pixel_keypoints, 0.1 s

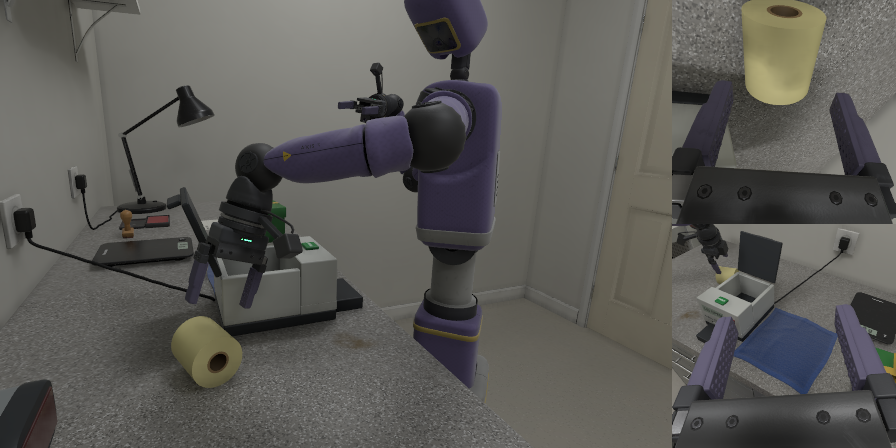R 46 -295 1029, -64 25 -73, -76 -33 56, 68. L -152 96 538, -29 96 1, -72 -21 -66, 68. Camera 1243, 2 -97 -24

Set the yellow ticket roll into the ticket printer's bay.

R543323500531330500504322500 L409481502353606500413613503
